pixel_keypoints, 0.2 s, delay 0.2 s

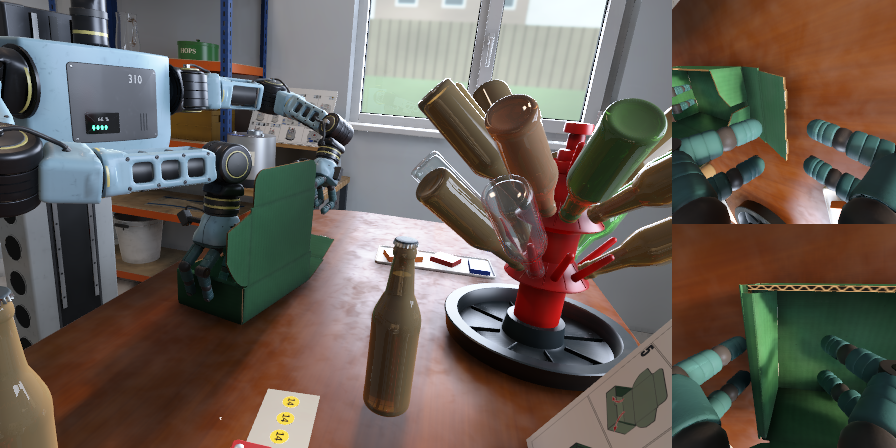R -211 112 778, -12 98 18, 42 -11 90, 63, tips 19 -40 124, 19 40 124, -19 40 123, -19 -40 124. L -61 -28 1073, -28 94 -19, 38 29 88, 34, tips 19 25 109, 19 -25 109, -19 -25 109, -19 25 109. Base. Camera 1136, 7 -96 -29

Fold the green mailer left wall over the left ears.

R386510507362619504396600510t500500500i500500500m500500500r500500500 L488414500479487503468475497t500500500i500500500m500500500r500500500 B500500500
